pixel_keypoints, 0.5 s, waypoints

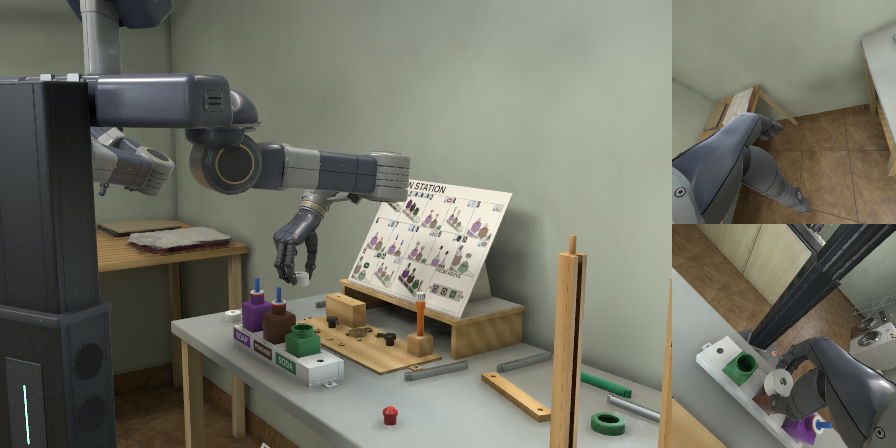R -79 110 1579, 1 99 17, -69 12 -72, 34, tips 15 21 125, 24 70 125, 6 70 125, -10 43 56, -22 41 51. L -576 -93 1956, 0 99 17, -45 15 -88, 96, tips 15 12 123, 21 -106 124, 4 -106 125, -13 -107 122, -28 -104 102. Base. Camera 564, 0 -99 -17

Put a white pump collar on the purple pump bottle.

R427469549432545547424549550t502514497i499493498m500493498r500500500l500500500 L281379500267450500298443500 B500500500
